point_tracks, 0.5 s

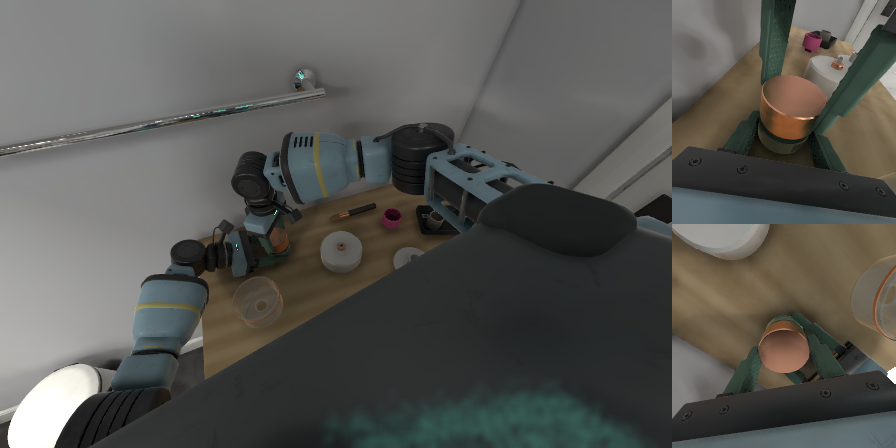R -160 35 630, 0 62 79, -27 76 -60, 60. L -165 66 667, 83 -7 55, 43 71 -55, 61. Base. Head -30 52. Camera 581, 0 -61 -79
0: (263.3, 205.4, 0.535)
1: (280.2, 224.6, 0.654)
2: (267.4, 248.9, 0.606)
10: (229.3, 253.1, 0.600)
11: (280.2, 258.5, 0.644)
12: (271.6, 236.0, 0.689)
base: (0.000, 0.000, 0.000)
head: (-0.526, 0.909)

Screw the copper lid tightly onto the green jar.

0: (263.7, 206.5, 0.538)
1: (280.1, 226.9, 0.654)
2: (268.2, 248.1, 0.612)
10: (229.4, 253.0, 0.601)
11: (279.7, 256.9, 0.647)
12: (272.1, 237.2, 0.687)
